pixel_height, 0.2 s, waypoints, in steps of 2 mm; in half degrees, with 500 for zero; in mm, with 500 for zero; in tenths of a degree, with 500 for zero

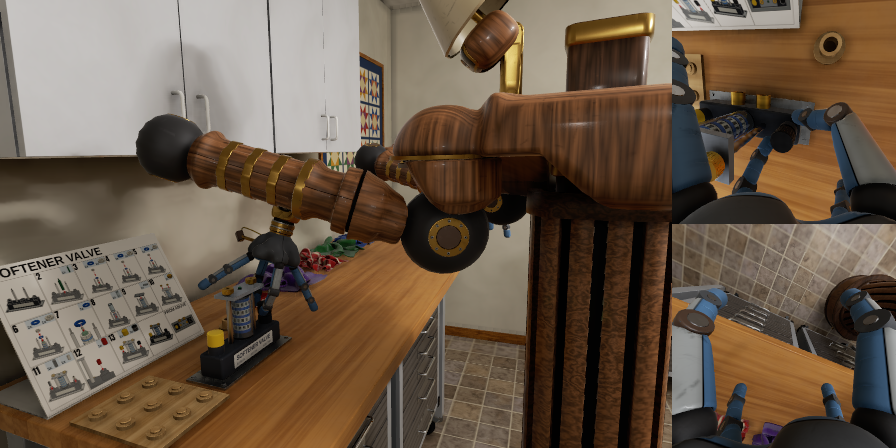R 492 278 1561, 0 100 0, -70 0 -72, 195, tips 0 -110 179, 109 0 179, 0 109 179, -109 0 179. L -199 360 1063, -31 94 -15, -41 0 91, 45, tips 0 29 178, 146 0 157, -2 -36 181, -146 0 158. Base. Camera 1411, 0 15 99, 100 3 0

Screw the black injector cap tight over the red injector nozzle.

R475229566500500500500 L258305525501501500490t500499500i499500500m503509498r501500501 B500500500
